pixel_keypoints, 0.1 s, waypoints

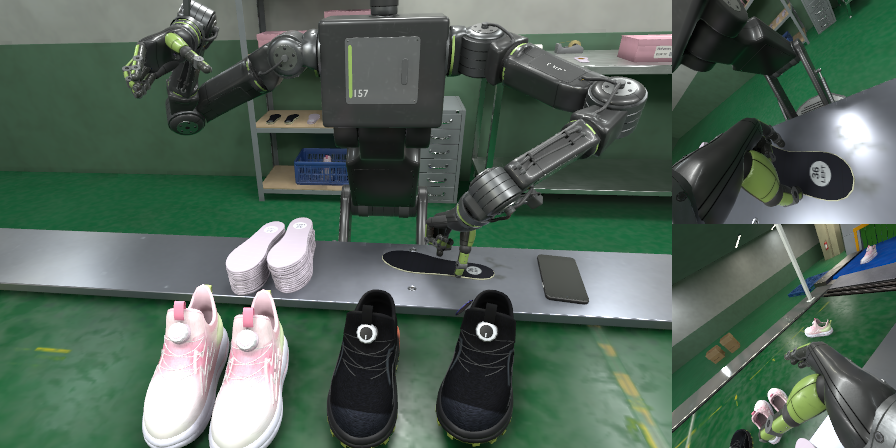R -280 -257 764, 47 71 -52, -87 29 -40, 96, tips 15 -12 123, 21 106 124, 4 106 125, -13 107 122, -28 104 102. L 231 73 918, -8 89 44, 28 45 -85, 43, tips 13 -5 124, 15 -84 125, 6 -44 74, -10 -40 66, -21 -39 60. Camera 513, -3 -89 -46

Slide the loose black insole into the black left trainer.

R317222500369266500300282500 L624471509618556523609545492t503477498i502521497m500500497r500500498l500500498
